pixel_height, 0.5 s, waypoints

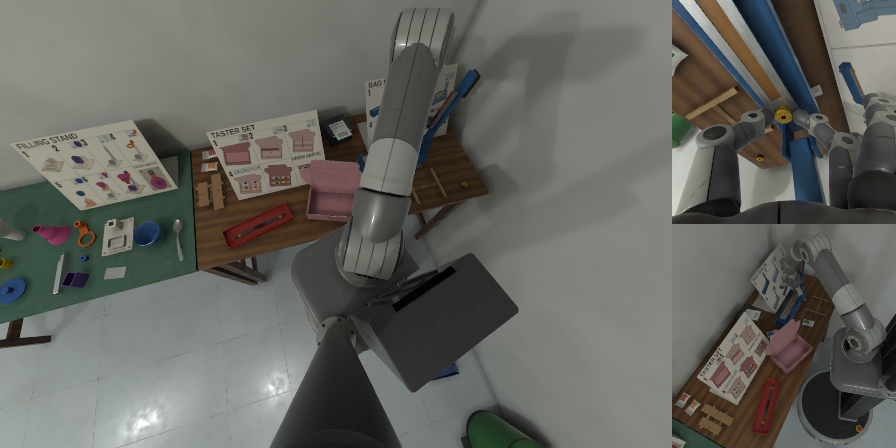R 342 809 694, 20 98 -6, 28 0 96, 24, tips 0 -25 175, 30 105 171, 0 22 178, -30 105 171. Camera 913, 0 93 36, 100 0 0

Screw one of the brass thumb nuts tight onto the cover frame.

R411145103500373500489t500505498i500513491m500491496r500516489
